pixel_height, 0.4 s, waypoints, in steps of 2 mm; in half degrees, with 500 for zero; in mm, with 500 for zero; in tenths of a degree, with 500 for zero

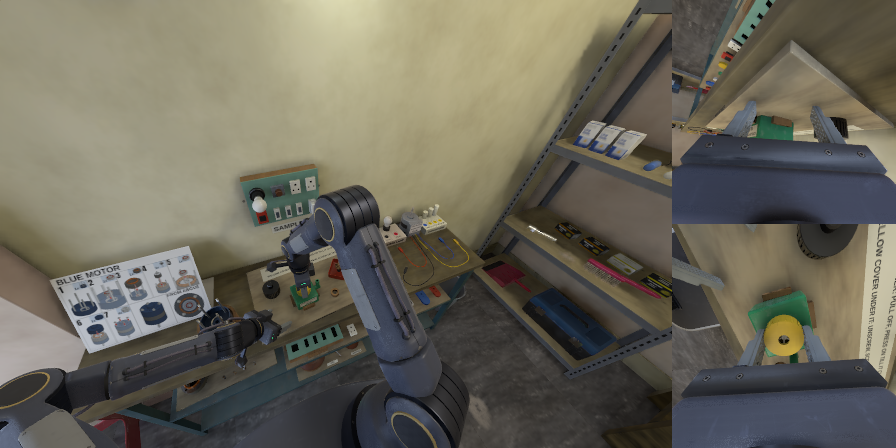R -117 712 445, 0 100 -1, -28 1 96, 50. L -198 761 354, 32 74 59, -88 0 48, 76. Base. Camera 1498, 0 67 74, 100 0 0

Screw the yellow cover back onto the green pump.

R302286393500589500490 L278319365499500501501 B500500500
